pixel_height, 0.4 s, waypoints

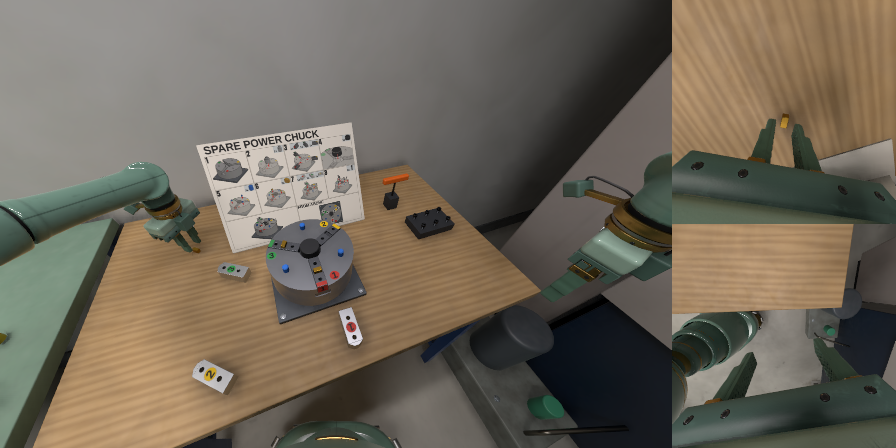R 387 338 191, 0 100 0, 86 0 51, 80. L -409 496 397, 1 100 -2, 29 2 96, 24. Base. Camera 535, 0 72 69, 100 0 0

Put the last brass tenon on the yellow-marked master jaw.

R565280197 L193247020503497501500 B500500500
